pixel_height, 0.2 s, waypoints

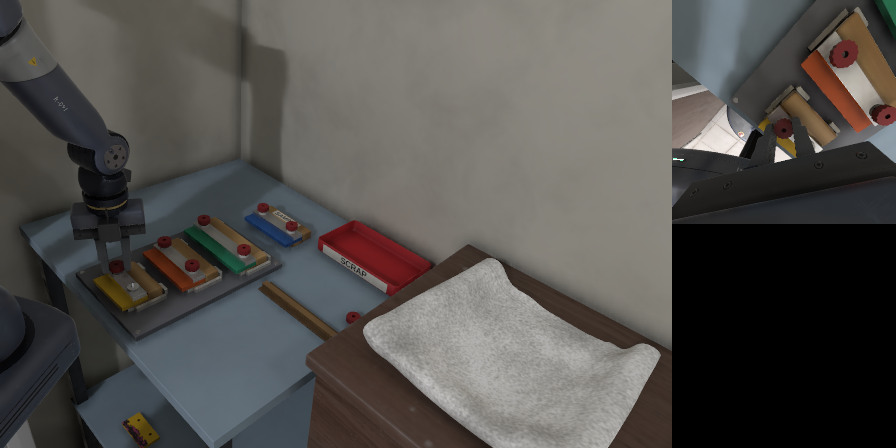R -333 593 742, 0 100 0, 94 0 33, 25. Camera 652, 6 53 84, 99 -10 0

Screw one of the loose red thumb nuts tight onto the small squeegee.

R115263059500610500476
